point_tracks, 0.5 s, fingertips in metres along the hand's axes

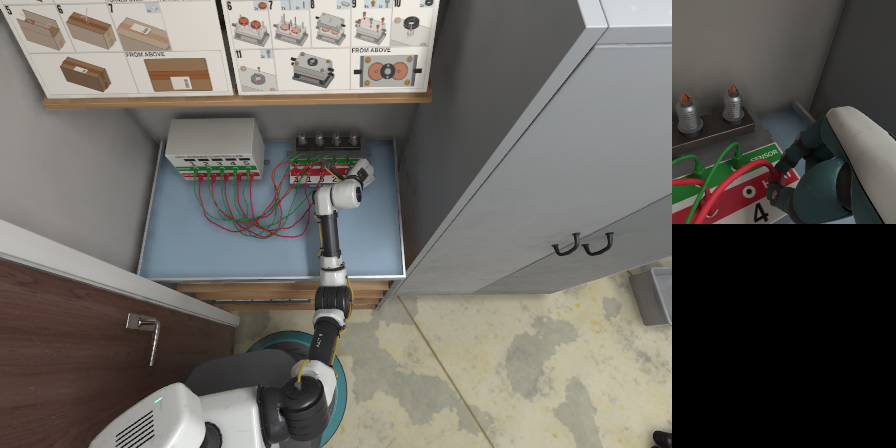R 55 -179 1226, -22 -9 97, 73 -67 11, 0, tips 15 37 124, 16 60 126, 7 45 62, -10 43 56, -22 42 51. Base. Camera 2094, -1 -34 -94
0: (361.9, 167.4, 1.109)
1: (349.2, 171.6, 1.225)
2: (353.7, 167.6, 1.227)
3 thumb: (0.015, 0.037, 0.124)
4 index: (0.016, 0.060, 0.126)
5 middle: (0.007, 0.045, 0.062)
6 ring: (-0.010, 0.043, 0.056)
7 little: (-0.022, 0.042, 0.051)
base: (0.000, 0.000, 0.000)

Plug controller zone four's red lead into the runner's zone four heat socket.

0: (364.7, 169.4, 1.142)
1: (345.6, 167.0, 1.245)
2: (350.4, 163.9, 1.250)
3 thumb: (0.017, 0.053, 0.119)
4 index: (0.019, 0.044, 0.120)
5 middle: (0.006, 0.045, 0.062)
7 little: (-0.021, 0.041, 0.051)
